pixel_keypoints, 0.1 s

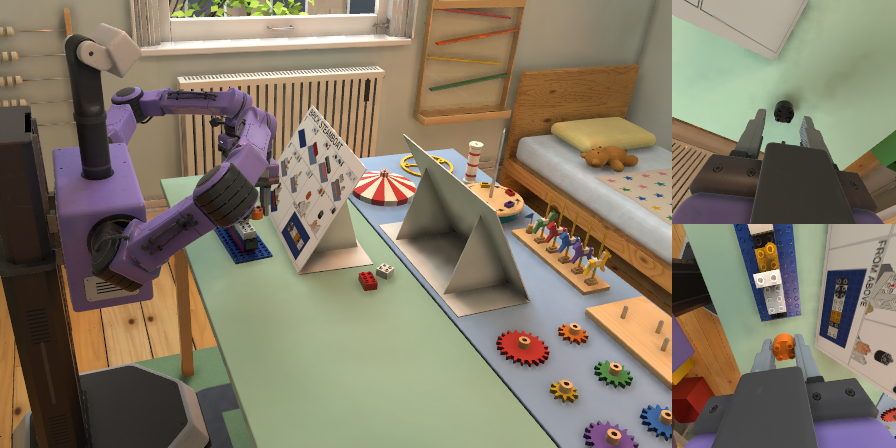R -187 -31 1551, -6 87 49, 89 -18 42, 30. L -287 -147 1919, -6 87 49, -76 28 -59, 50. Base. Camera 889, 6 -87 -50

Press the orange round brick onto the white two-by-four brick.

R412405523404476524420471521 L400365500 B500500500
